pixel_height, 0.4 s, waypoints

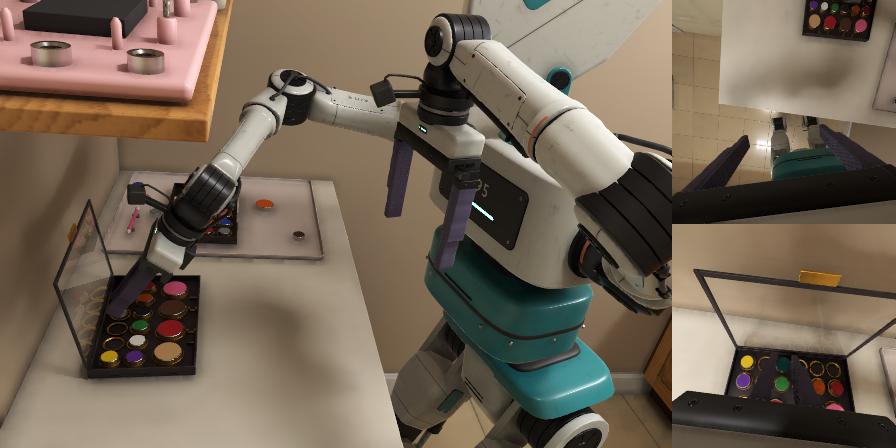R -288 615 769, -56 83 -6, -11 0 99, 25. L 158 390 699, 0 100 0, -40 0 92, 128. Base. Camera 683, 6 49 87, 99 -11 0

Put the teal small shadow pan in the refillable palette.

R110325048500494500475 L416231293500500500500 B500500500
